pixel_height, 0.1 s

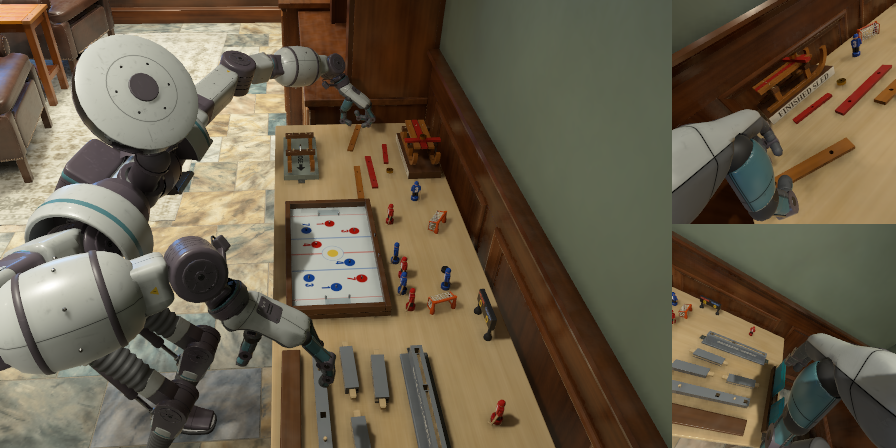R -74 776 585, 0 100 0, 99 0 -16, 119, tips 21 -14 152, 30 130 154, 6 130 155. L 101 1088 1965, -2 100 -8, -98 -1 21, 21, tips 24 -29 133, 25 -87 135, 9 -55 93. Base. Camera 1127, 1 63 78, 100 -2 0

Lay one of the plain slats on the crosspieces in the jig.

R283363350 L355129030500500500498t500498499i500503500m500500500 B500500500
